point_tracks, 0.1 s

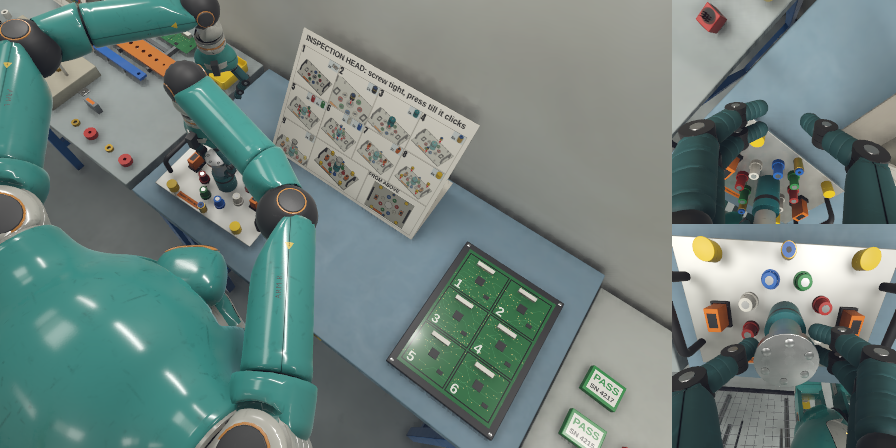R -258 -137 930, -2 44 90, 88 44 -19, 46, tips 0 -32 145, 12 31 146, -12 31 146. L -261 -310 1020, -1 42 91, 99 -11 7, 30, tips 0 24 145, 12 -23 146, -12 -23 146. Base. Camera 897, 2 -43 -90
0: (203.0, 125.2, 0.822)
1: (204.8, 154.5, 0.936)
2: (229.7, 166.8, 0.923)
3: (0.000, -0.032, 0.145)
4: (0.012, 0.031, 0.146)
5: (-0.012, 0.031, 0.146)
10: (214.1, 54.4, 0.911)
11: (236.7, 92.7, 1.021)
12: (215.7, 94.6, 1.018)
13: (0.000, 0.024, 0.145)
14: (0.012, -0.023, 0.146)
15: (-0.012, -0.023, 0.146)
base: (0.000, 0.000, 0.000)

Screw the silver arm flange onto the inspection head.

0: (203.0, 126.0, 0.821)
1: (202.1, 157.0, 0.932)
2: (231.4, 165.0, 0.926)
3: (0.000, -0.034, 0.146)
4: (0.012, 0.033, 0.147)
5: (-0.012, 0.032, 0.146)
10: (214.3, 54.6, 0.912)
11: (236.8, 92.9, 1.022)
12: (215.9, 94.7, 1.019)
13: (0.000, 0.023, 0.145)
15: (-0.012, -0.022, 0.146)
